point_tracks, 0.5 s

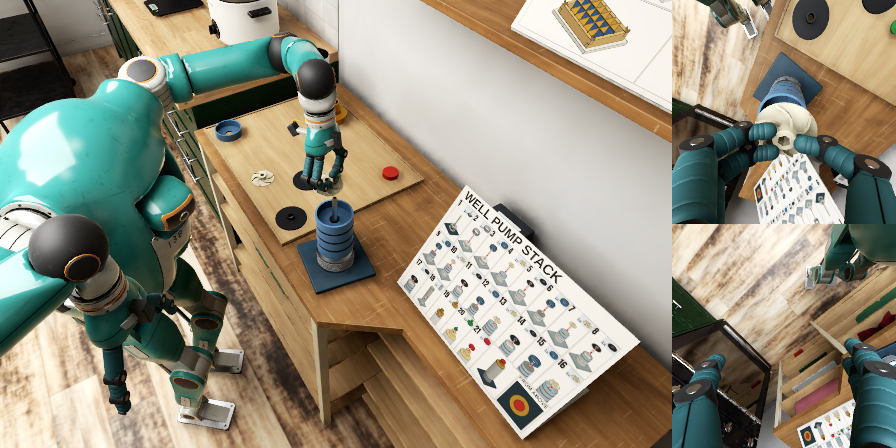R -273 181 635, 1 66 75, 10 -74 66, 126, tips 0 -75 146, 12 74 147, -12 74 147. L -16 -89 965, 9 75 66, 58 -58 58, 14, tips 0 18 129, 12 -15 131, -12 -12 130. Base. Camera 1730, -1 -66 -75
0: (111.4, 306.0, 0.545)
1: (121.9, 402.0, 0.586)
2: (162.0, 305.9, 0.683)
3: (0.000, -0.075, 0.146)
4: (0.012, 0.074, 0.147)
5: (-0.012, 0.074, 0.147)
10: (321.5, 133.5, 0.886)
11: (332.0, 178.0, 0.975)
12: (322.7, 186.3, 0.955)
13: (0.000, 0.018, 0.129)
14: (0.012, -0.015, 0.131)
15: (-0.012, -0.012, 0.130)
base: (0.000, 0.000, 0.000)

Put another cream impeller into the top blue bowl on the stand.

0: (111.4, 305.9, 0.545)
1: (121.9, 401.8, 0.587)
2: (162.0, 305.7, 0.683)
10: (327.0, 139.2, 0.876)
11: (335.6, 185.6, 0.960)
12: (330.2, 190.6, 0.949)
13: (0.000, 0.014, 0.128)
14: (0.012, -0.011, 0.129)
15: (-0.012, -0.010, 0.130)
